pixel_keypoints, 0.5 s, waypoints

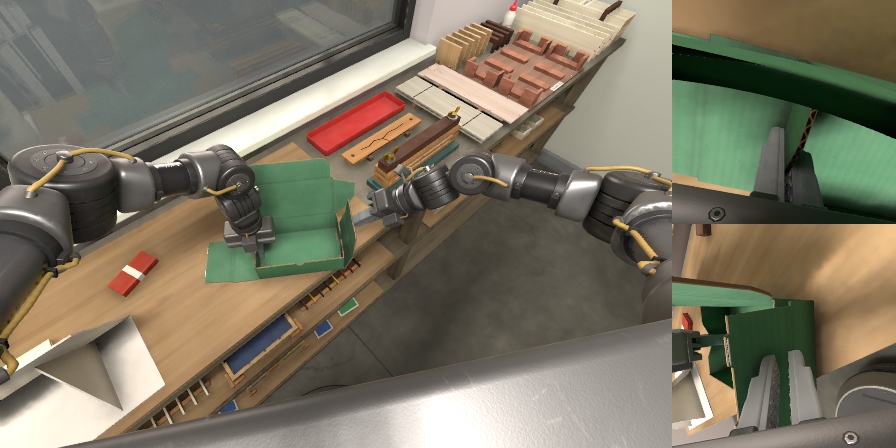R 54 -9 765, -72 32 61, 68 17 71, 10. L -199 77 805, 1 60 80, 99 -13 9, 2. Base. Head -11 56. Camera 737, 0 -56 -83

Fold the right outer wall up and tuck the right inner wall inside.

R557467500512491500520495500 L412503510426545506420546507 B500500500
